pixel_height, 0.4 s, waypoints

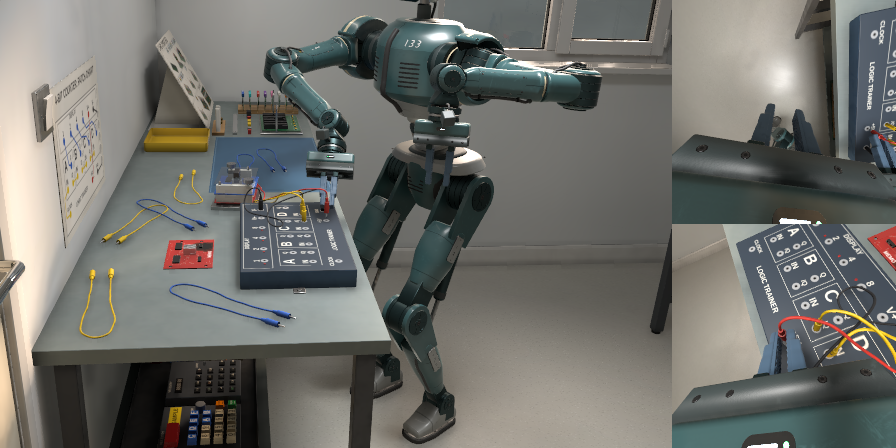R 0 547 1545, -5 71 -70, -100 -1 6, 9. L 230 445 1427, -3 99 -16, -96 1 28, 26. Base. Camera 628, 1 36 93, 100 -4 0

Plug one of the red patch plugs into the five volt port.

R326205073500500500491 L437178183 B500500500
